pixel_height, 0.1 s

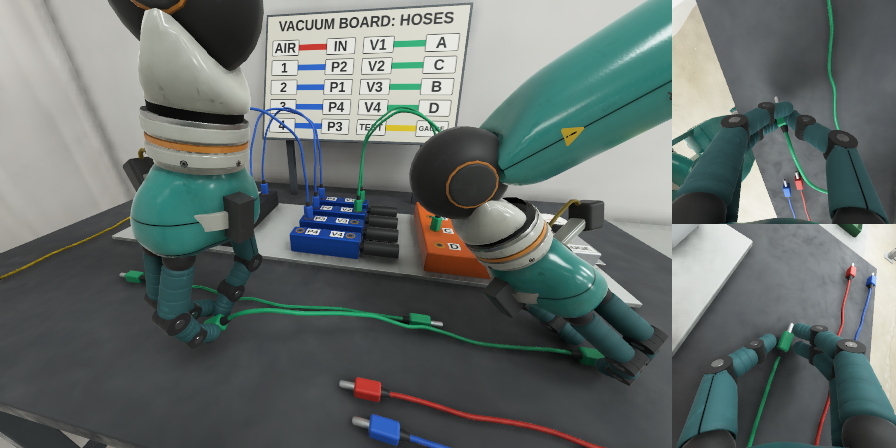R 259 224 156, 69 71 -14, 19 -36 -91, 18, tips 0 -17 145, 12 17 146, -12 18 147. L -118 184 162, -18 98 -1, 47 10 88, 0, tips 0 9 144, 12 1 143, -12 -13 147. Base. Head 0 29. Camera 245, 0 48 88, 100 0 0

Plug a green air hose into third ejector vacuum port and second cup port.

R587345018500500500493t500504501i500496500m500495500 L213310061500500500501t500490496i500502499m500517493 B500500500
